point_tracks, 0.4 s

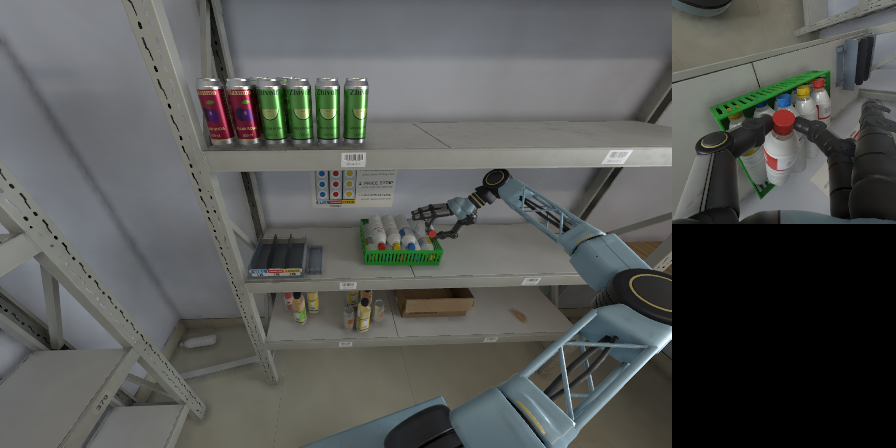R 393 31 928, -63 62 47, -75 -65 -16, 22, tips 0 -25 175, 30 107 171, 0 21 177, -30 101 173. Base. Head -15 34. Camera 1651, 0 -83 -56
0: (458.6, 211.6, 0.871)
1: (435.8, 234.0, 0.931)
2: (428.7, 227.2, 0.924)
3: (0.000, -0.025, 0.175)
4: (0.030, 0.107, 0.171)
5: (0.000, 0.021, 0.177)
6: (-0.030, 0.101, 0.173)
base: (0.000, 0.000, 0.000)
head: (-0.270, 0.594)

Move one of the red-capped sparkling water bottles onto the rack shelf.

0: (465.6, 208.0, 0.857)
1: (437.7, 227.6, 0.901)
2: (433.7, 221.8, 0.901)
3: (0.000, 0.003, 0.163)
4: (0.030, 0.108, 0.170)
5: (0.000, -0.022, 0.154)
6: (-0.030, 0.095, 0.176)
